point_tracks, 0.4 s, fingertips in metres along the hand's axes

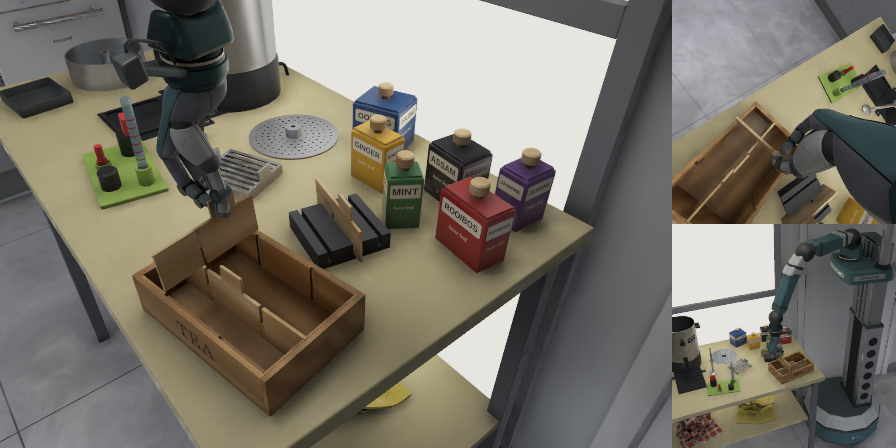R -126 -18 590, 43 87 23, -63 11 76, 0, tips 16 44 123, 19 55 108, 7 44 68. Camera 473, -1 -79 -62
0: (163.5, 103.6, 0.562)
1: (223.4, 204.9, 0.582)
2: (214.6, 207.4, 0.597)
3 thumb: (0.016, 0.044, 0.123)
4 index: (0.019, 0.055, 0.108)
5 middle: (0.007, 0.044, 0.068)

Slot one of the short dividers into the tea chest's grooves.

0: (166.1, 112.4, 0.569)
1: (225.3, 212.2, 0.589)
2: (216.6, 214.5, 0.604)
3 thumb: (0.019, 0.060, 0.116)
4 index: (0.019, 0.051, 0.107)
